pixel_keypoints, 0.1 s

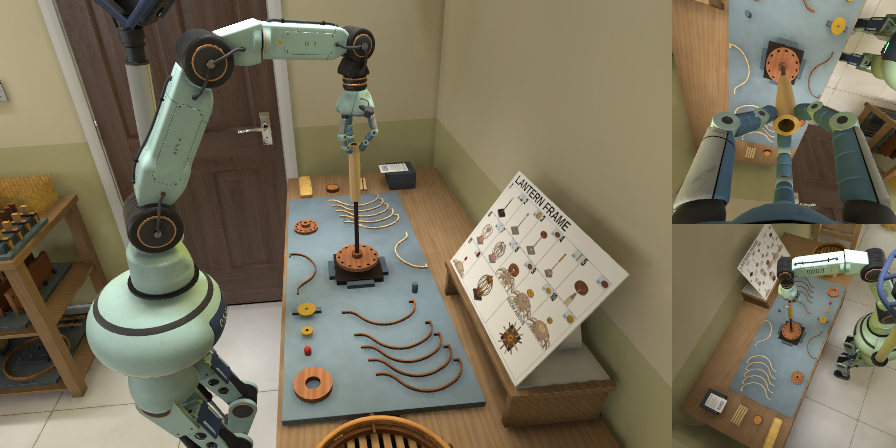R 50 -204 1158, 3 86 52, -98 -8 18, 24, tips 0 -17 146, 19 11 146, -18 11 146. Base. Camera 851, -5 -85 -52

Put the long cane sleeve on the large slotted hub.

R518316502523385503513384500t500515493i479489489m521490488 B500500500
